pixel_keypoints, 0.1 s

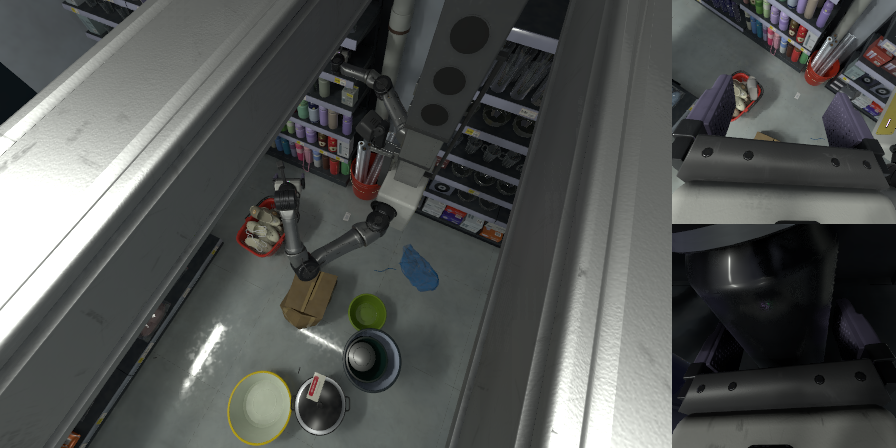R 35 -1061 1745, 15 -87 47, 99 14 -6, 94. L -186 -183 1165, -5 -56 82, 100 -2 5, 94. Base. Camera 2518, 0 -38 -92

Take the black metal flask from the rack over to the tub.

R502255500498237499511238501
